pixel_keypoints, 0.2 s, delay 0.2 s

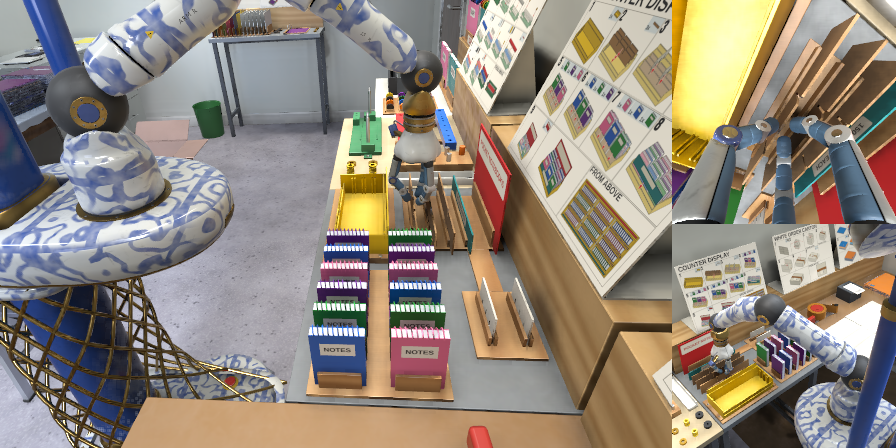R 168 -61 884, 6 83 55, 99 0 -10, 16, tips 0 -15 147, 14 8 147, -14 8 147. Base. Camera 507, -6 -83 -55

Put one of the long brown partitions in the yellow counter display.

R580383506573462505582462507t500507500i493496500m508495500
